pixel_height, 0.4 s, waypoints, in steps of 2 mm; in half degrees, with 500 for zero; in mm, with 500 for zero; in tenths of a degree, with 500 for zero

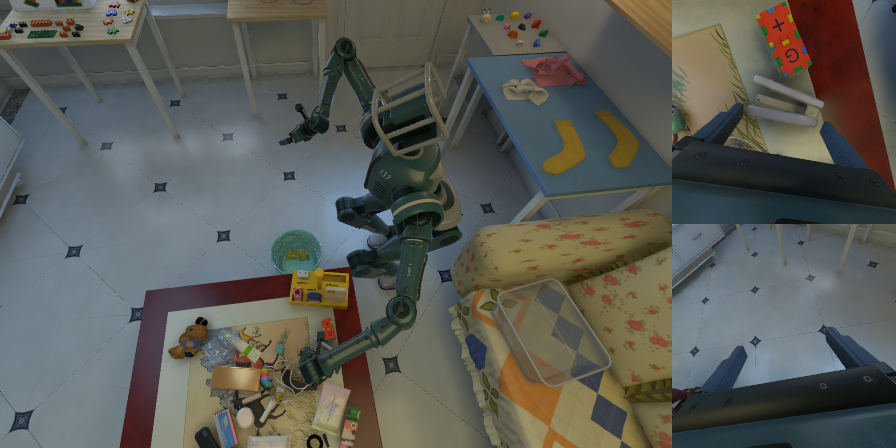R -164 989 1053, -61 67 42, 56 -1 83, 110. L -9 1193 194, 13 94 32, 92 0 -39, 108. Base. Camera 1738, 3 85 52, 100 -3 0

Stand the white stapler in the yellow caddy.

R289134374 L322356264501501501500 B500500500
